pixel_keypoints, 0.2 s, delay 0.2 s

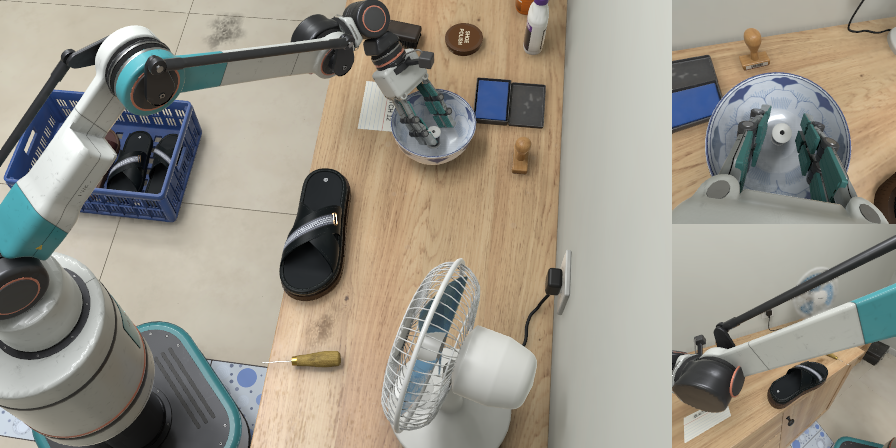R 193 -192 1609, 55 74 38, -69 66 -30, 45. Camera 2192, -8 -48 -87

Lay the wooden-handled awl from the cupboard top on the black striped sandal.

R561241461604303463579336462
